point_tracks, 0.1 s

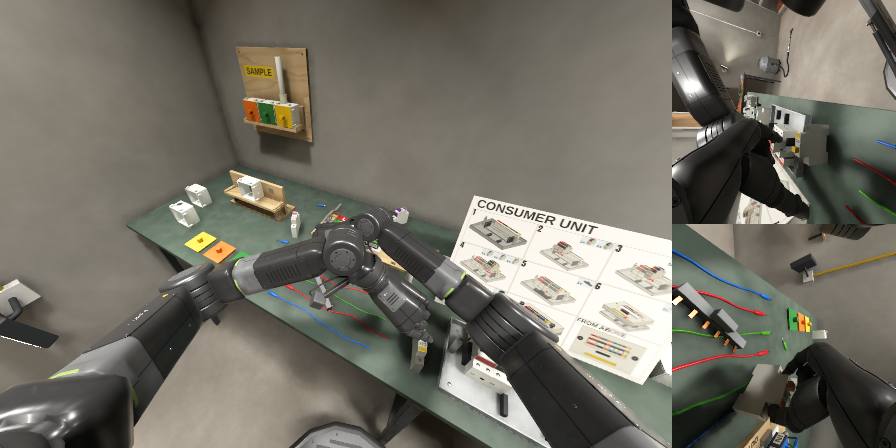R -32 74 683, -9 26 96, -99 10 -12, 26, tips 15 19 124, 15 73 125, 6 45 63, -10 43 56, -22 41 51. L 154 196 473, 49 43 76, -52 -55 65, 64, tips 15 8 124, 15 -99 126, 6 -44 74, -10 -40 66, -21 -39 60. Base. Head 10 39. Camera 571, 0 -76 -65
0: (326.6, 240.0, 0.568)
1: (332.0, 246.4, 0.686)
2: (317.2, 248.1, 0.681)
3: (0.015, 0.019, 0.124)
4: (0.015, 0.073, 0.125)
5: (0.006, 0.045, 0.063)
6: (-0.010, 0.043, 0.056)
7: (-0.022, 0.041, 0.051)
10: (390.8, 308.0, 0.381)
11: (394.0, 300.3, 0.500)
12: (423.5, 333.2, 0.445)
13: (0.015, 0.008, 0.124)
14: (0.015, -0.099, 0.126)
15: (0.006, -0.044, 0.074)
16: (-0.010, -0.040, 0.066)
17: (-0.021, -0.039, 0.060)
base: (0.000, 0.000, 0.000)
head: (0.169, 0.680)

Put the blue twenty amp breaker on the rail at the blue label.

0: (326.6, 230.2, 0.550)
1: (329.6, 238.7, 0.667)
2: (319.5, 239.9, 0.664)
3: (0.016, 0.034, 0.122)
4: (0.017, 0.058, 0.122)
5: (0.007, 0.045, 0.062)
6: (-0.010, 0.044, 0.055)
7: (-0.022, 0.042, 0.050)
10: (390.9, 308.0, 0.381)
11: (394.0, 300.4, 0.500)
12: (423.5, 333.3, 0.445)
14: (0.015, -0.101, 0.126)
17: (-0.021, -0.039, 0.059)
head: (0.167, 0.680)
